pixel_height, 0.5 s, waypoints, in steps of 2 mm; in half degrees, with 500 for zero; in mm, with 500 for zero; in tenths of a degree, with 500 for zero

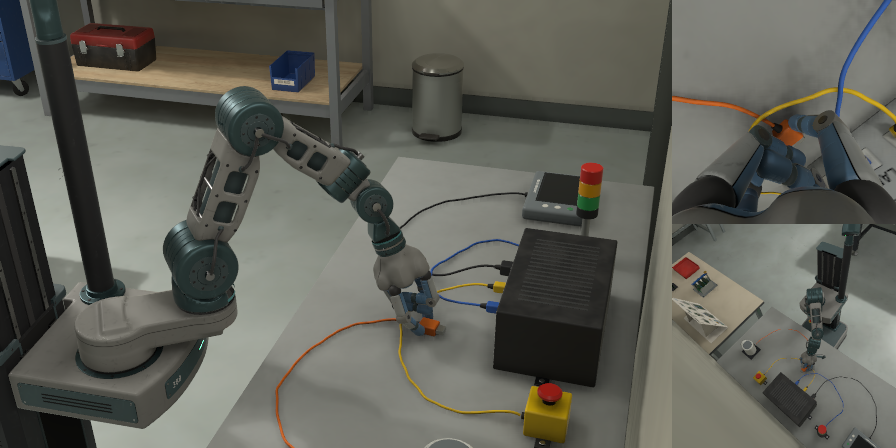R 124 1039 1413, 35 92 -16, 83 -38 -40, 0, tips 0 22 128, 22 0 160, 0 -18 95, -22 0 159. Base. Camera 1902, -2 50 86, 100 4 0

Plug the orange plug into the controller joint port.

R427296461500500500500t500506493i485500493m500495499r515500493 B500500500
